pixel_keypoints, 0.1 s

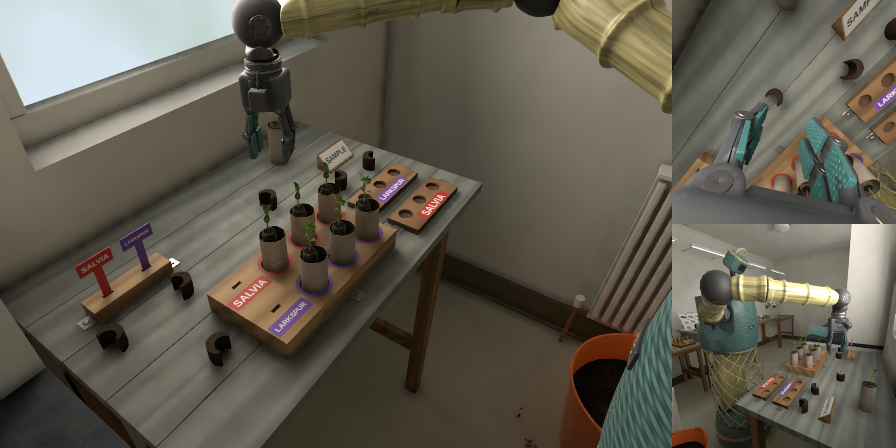R -124 -149 901, 1 78 62, 98 11 -15, 52. Camera 1451, 0 -78 -62

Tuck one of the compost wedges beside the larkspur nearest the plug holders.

R424317532415397534446407525
